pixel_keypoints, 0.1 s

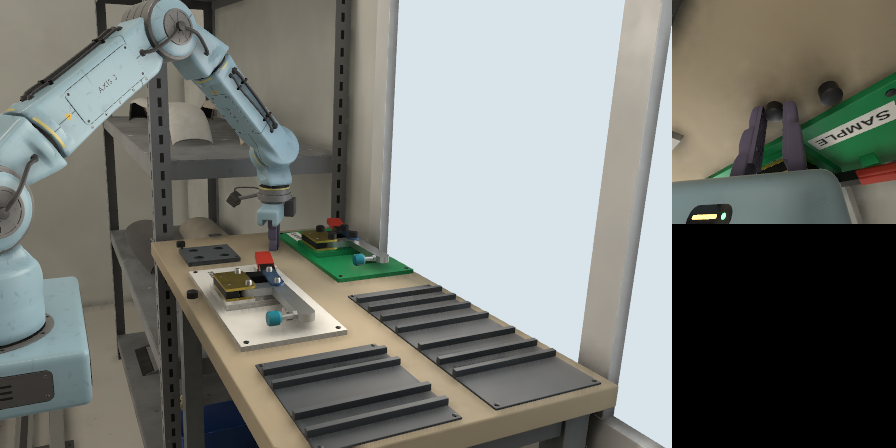R -128 37 1284, -2 97 25, 9 -25 96, 17. Base. Camera 352, 3 -97 -24

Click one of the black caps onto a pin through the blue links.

R438438499438524505439521492 B500500500
